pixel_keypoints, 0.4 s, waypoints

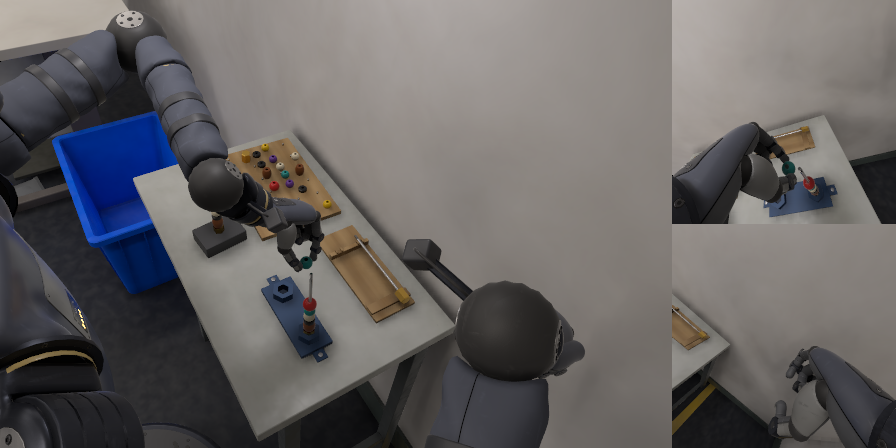R 185 155 565, -6 67 74, 78 -43 45, 21, tips 16 22 106, 17 73 107, 6 44 74, -10 40 66, -22 39 59. L -50 58 839, 13 80 59, -73 48 -49, 8, tips 15 -30 124, 15 -62 126, 7 -45 63, -10 -42 56, -22 -42 51. Base. Camera 895, 6 -67 -74

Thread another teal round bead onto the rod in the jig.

R700615500651718502673691498t500501500i501500500m500500499r500500499l501499500 L460468495468561498477552493t501490497i501510497m500500500r500500500l501501500 B500500500
